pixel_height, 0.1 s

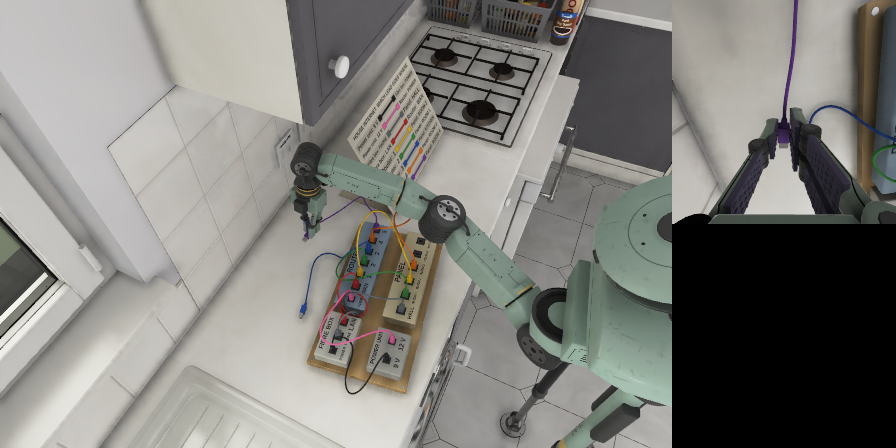R -137 1119 862, -6 99 -9, 84 0 -55, 13. Base. Camera 1197, -5 79 61, 100 6 0

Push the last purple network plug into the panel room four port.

R310219106512472495487
